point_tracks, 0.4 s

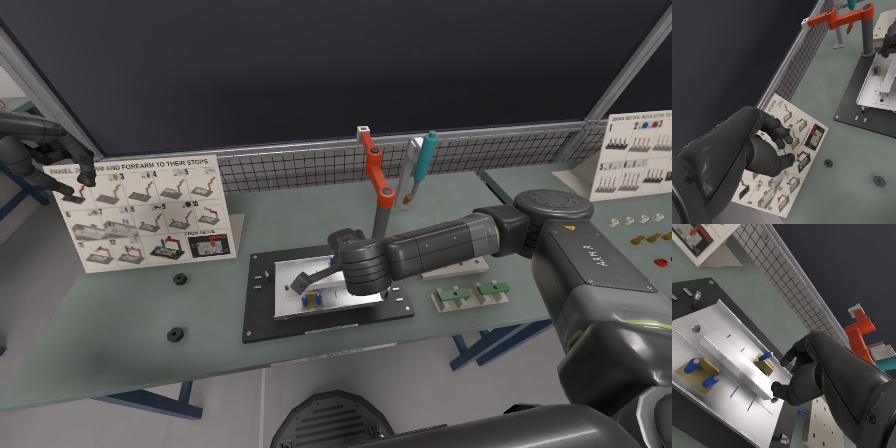R 17 92 580, 11 55 83, -31 -77 55, 16, tips 15 25 124, 15 69 126, 6 44 74, -10 40 66, -21 39 59. L -425 -67 397, 0 68 73, -44 66 -61, 12, tips 15 -33 125, 24 -60 126, 6 -61 125, -10 -40 66, -22 -39 60. Base. Head -9 47. Camera 617, 0 -68 -73
0: (337.1, 236.5, 0.481)
1: (344.7, 268.4, 0.570)
2: (339.8, 255.5, 0.590)
3: (0.015, 0.025, 0.124)
4: (0.015, 0.069, 0.126)
5: (0.006, 0.044, 0.074)
6: (-0.010, 0.040, 0.066)
7: (-0.021, 0.039, 0.059)
10: (-1.3, 105.5, 0.308)
11: (62.1, 187.5, 0.387)
12: (84.0, 176.4, 0.406)
13: (0.015, -0.033, 0.125)
14: (0.024, -0.060, 0.126)
15: (0.006, -0.061, 0.125)
16: (-0.010, -0.040, 0.066)
17: (-0.022, -0.039, 0.060)
base: (0.000, 0.000, 0.000)
head: (-0.155, 0.819)

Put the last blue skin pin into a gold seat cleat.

0: (372.6, 239.5, 0.514)
1: (379.8, 267.3, 0.604)
2: (375.8, 257.4, 0.620)
3: (0.015, 0.028, 0.124)
4: (0.015, 0.064, 0.125)
5: (0.007, 0.044, 0.074)
10: (-1.2, 105.7, 0.308)
11: (62.2, 187.6, 0.387)
12: (84.0, 176.5, 0.406)
17: (-0.021, -0.039, 0.059)
